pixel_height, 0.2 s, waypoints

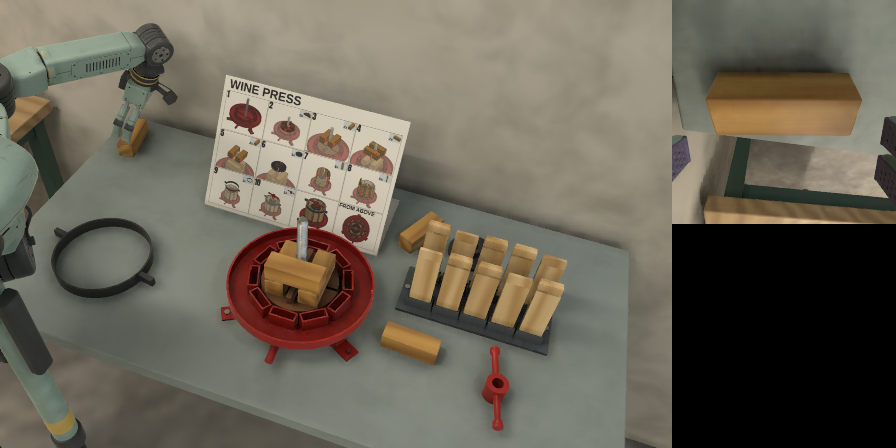R -452 1001 1289, -37 93 5, -14 -1 -99, 120. Base. Camera 1068, 4 72 69, 100 -6 0

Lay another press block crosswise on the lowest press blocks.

R131130039500500500500 B500500500
